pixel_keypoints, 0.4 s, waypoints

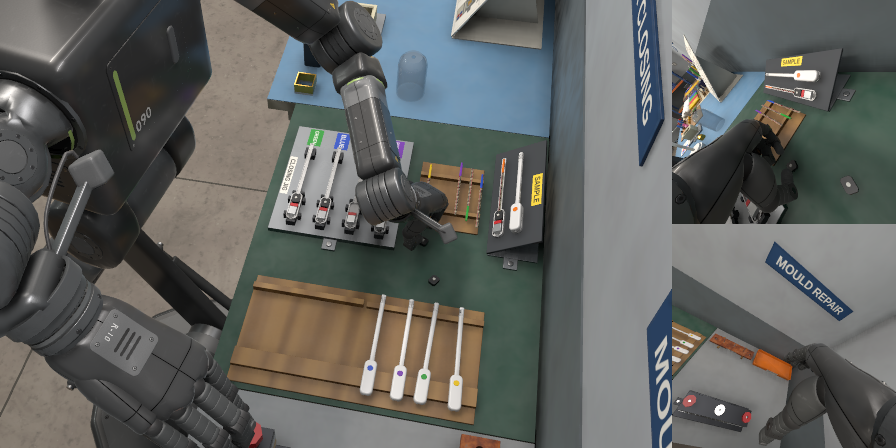R -131 149 650, 0 60 80, 93 28 -21, 96, tips 15 -12 123, 21 106 124, 4 106 125, -13 107 122, -28 104 102. L 150 19 1347, 0 60 80, -63 63 -47, 12, tips 17 -28 107, 18 -66 108, 7 -43 74, -10 -41 66, -21 -39 59. Base. Camera 1102, 0 -60 -80

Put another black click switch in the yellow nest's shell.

R315661500 L591461513579535511591514513t500500500i500501500m500500500r500500499l500500499 B500500500
